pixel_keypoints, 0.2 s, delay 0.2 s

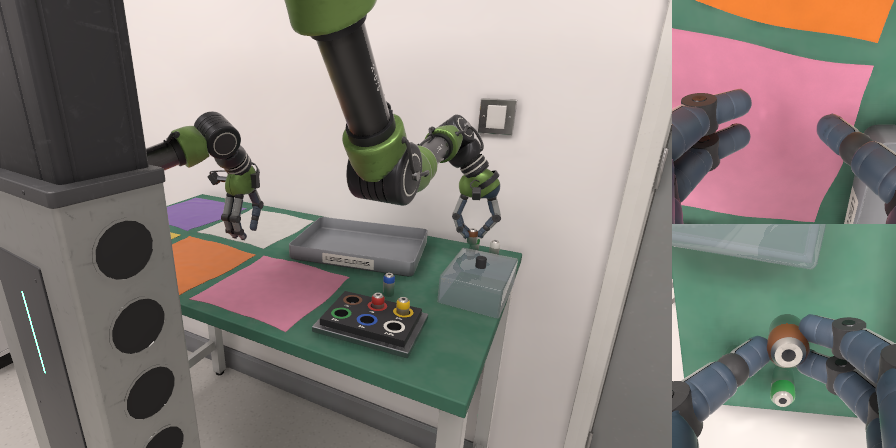R 332 17 1043, 1 94 35, -96 -9 27, 14, tips 0 -16 145, 12 17 147, -12 14 146. L -208 11 1004, 0 94 34, 41 -31 86, 39, tips 0 29 145, 12 -27 146, -12 -28 146. Base. Camera 469, 0 -94 -35

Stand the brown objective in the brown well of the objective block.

R612433452612508457603508451t500512495i500488496m500491496 L406430500418498503401513497t500501500i500500500m500500500
